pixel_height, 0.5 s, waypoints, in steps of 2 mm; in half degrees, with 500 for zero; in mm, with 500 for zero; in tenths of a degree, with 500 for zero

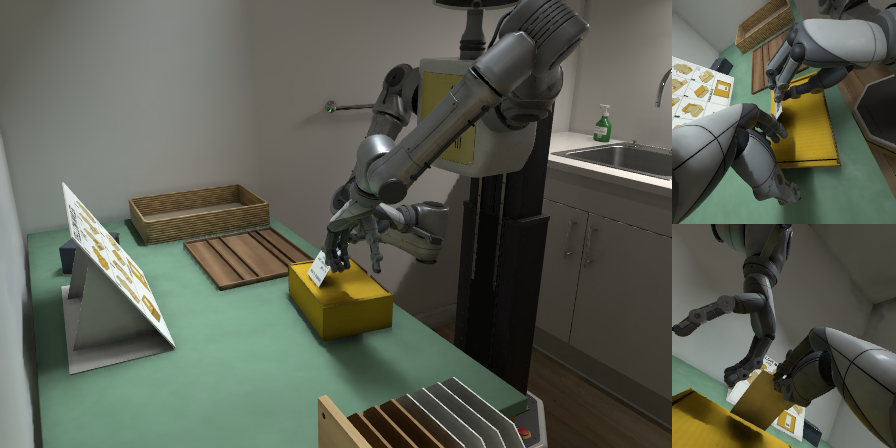R 14 422 1135, -80 50 -32, -46 -87 -19, 0, tips 18 45 132, 25 55 135, 5 55 135, -11 48 128. L 47 443 1034, 17 97 -17, 72 -24 -66, 75, tips 11 -5 134, 25 -96 136, 7 -97 135, -11 -98 131. Base. Camera 1396, 0 33 95, 100 0 0

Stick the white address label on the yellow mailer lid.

R350253466500498500500t495529485i495478488m501489494r500499500 L354263475501500499499t500500500i500499500m500500500r500500500 B500500500
